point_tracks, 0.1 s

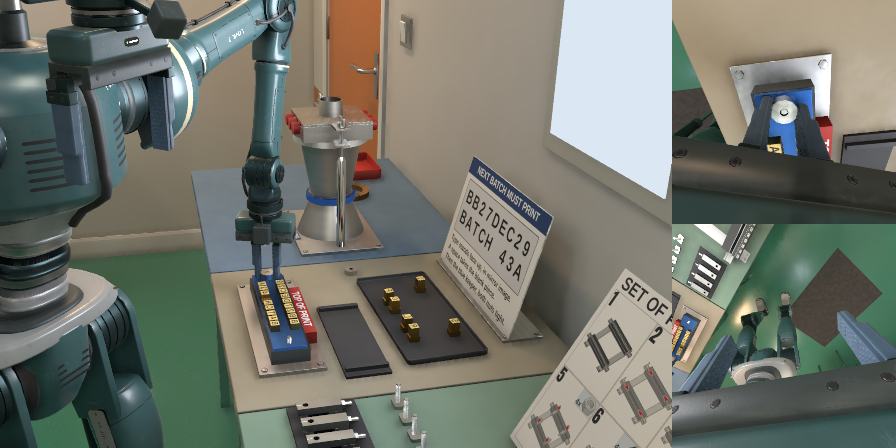R -203 -67 768, 0 93 38, -46 33 -82, 110. L -136 94 1607, 0 93 38, 99 5 -12, 25. Base. Camera 749, 0 -93 -38
0: (108.3, 23.0, 0.722)
1: (164.5, 135.2, 0.821)
2: (71.3, 171.2, 0.714)
10: (264.5, 214.3, 1.562)
11: (277.5, 271.1, 1.605)
12: (255.1, 269.8, 1.610)
base: (0.000, 0.000, 0.000)

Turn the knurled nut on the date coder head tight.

10: (264.4, 214.3, 1.562)
11: (280.0, 271.1, 1.605)
12: (252.6, 269.8, 1.610)
